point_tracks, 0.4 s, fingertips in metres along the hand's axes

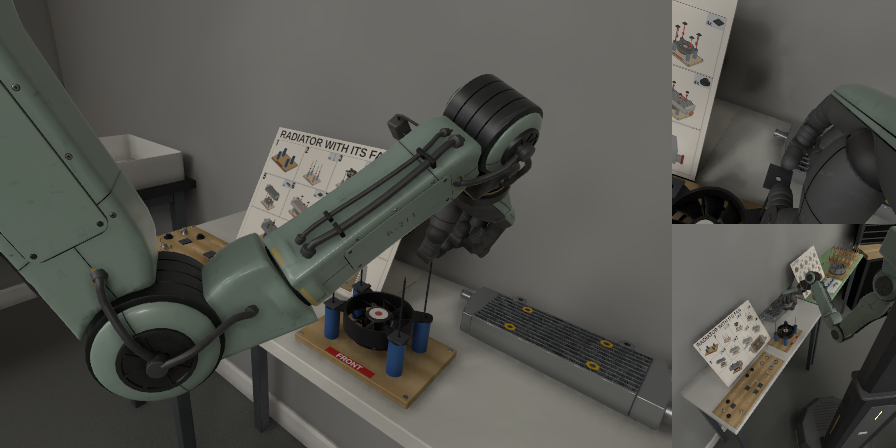R 149 46 610, -30 77 57, 71 -22 67, 8, tips 23 36 129, 24 73 131, 8 53 78, -13 50 70. Base. Camera 445, 4 -92 -39
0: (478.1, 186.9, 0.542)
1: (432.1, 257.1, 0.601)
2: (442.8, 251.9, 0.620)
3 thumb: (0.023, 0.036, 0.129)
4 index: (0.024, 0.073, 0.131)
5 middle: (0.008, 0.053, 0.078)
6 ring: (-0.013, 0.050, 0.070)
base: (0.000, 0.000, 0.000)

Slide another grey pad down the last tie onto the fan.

0: (474.6, 198.5, 0.549)
1: (430.9, 266.2, 0.609)
2: (438.4, 262.3, 0.623)
3 thumb: (0.023, 0.039, 0.128)
4 index: (0.025, 0.069, 0.129)
5 middle: (0.008, 0.054, 0.078)
